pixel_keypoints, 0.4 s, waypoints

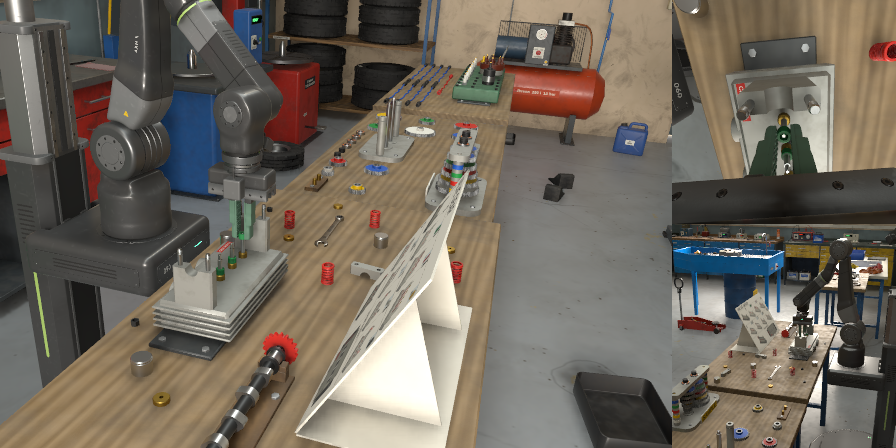R -171 13 1130, -5 92 40, 96 16 -24, 13. Base. Camera 1400, 5 -92 -40

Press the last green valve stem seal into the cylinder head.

R407419503401511501412513504 B500500500
